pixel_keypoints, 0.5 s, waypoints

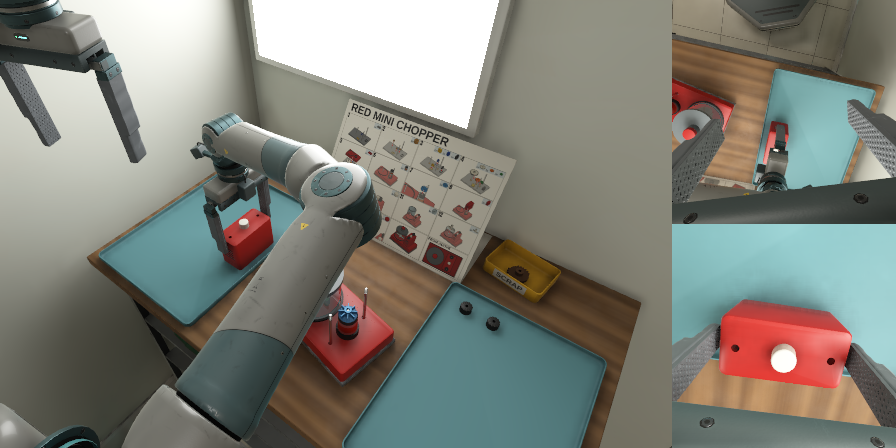R -212 13 1012, 0 71 71, 60 -56 57, 128. L -334 -111 593, 0 71 71, -96 -20 19, 128. Camera 803, 0 -71 -71

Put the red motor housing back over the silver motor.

R401447497388530503427483492 L216249500
